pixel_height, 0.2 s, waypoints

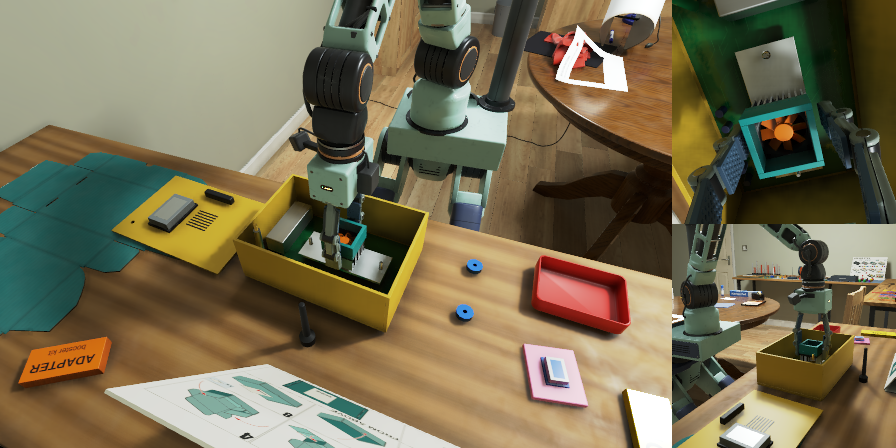R -4 476 434, 0 100 0, 43 0 90, 72. Base. Camera 545, -3 71 71, 100 4 0

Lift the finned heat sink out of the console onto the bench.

R344247052500500501500 B500500500
